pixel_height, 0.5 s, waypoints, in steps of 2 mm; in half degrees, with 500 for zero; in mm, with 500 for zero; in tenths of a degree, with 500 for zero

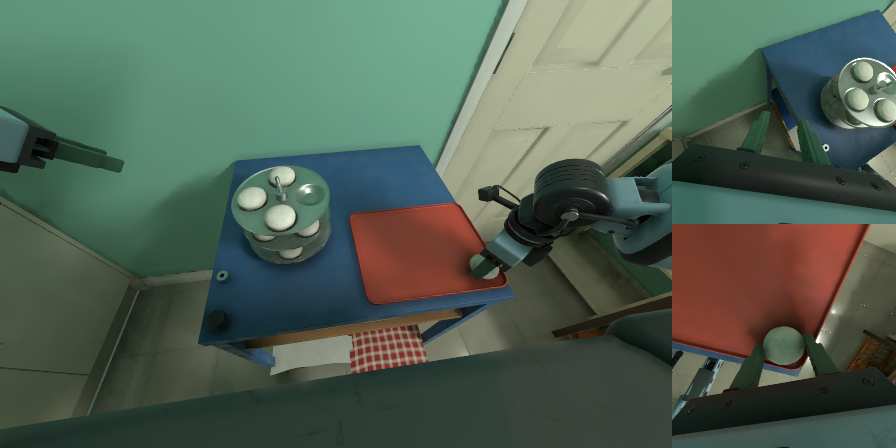R 312 421 216, 1 100 0, 79 -1 61, 55. L -369 219 298, 29 80 52, 87 0 -50, 40. Base. Camera 1248, 0 79 61, 100 0 0

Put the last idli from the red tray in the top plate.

R489261420500500500492 B500500500
